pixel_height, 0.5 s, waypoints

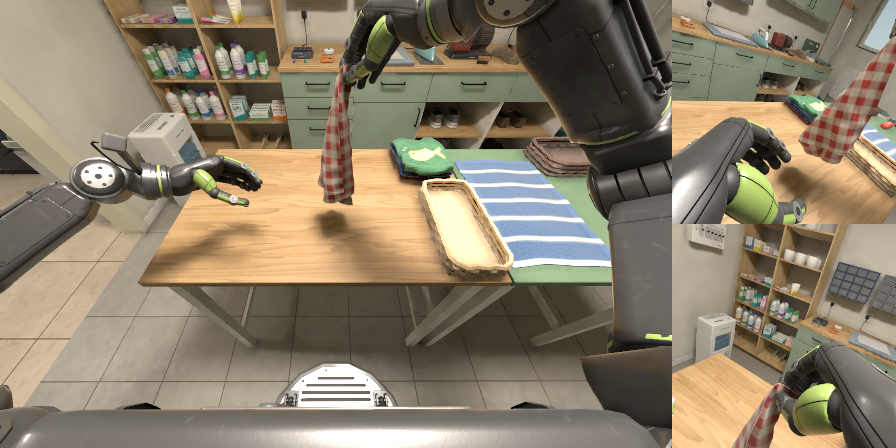R 22 126 405, -49 85 19, -25 -34 91, 0, tips 15 52 119, 21 60 126, 4 54 124, -12 51 122, -27 53 109. L -181 315 353, 84 51 -17, -25 9 -96, 42, tips 15 -19 124, 21 -75 125, 4 -75 125, -12 -76 122, -28 -78 109. Base. Head 0 50. Camera 500, 0 77 64, 100 0 0

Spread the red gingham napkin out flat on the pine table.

R349087362t504519489i499478491m501493497r500500500l500500500 L250194173t500500500i500500500m500500500r500500500l500500500 B500500500
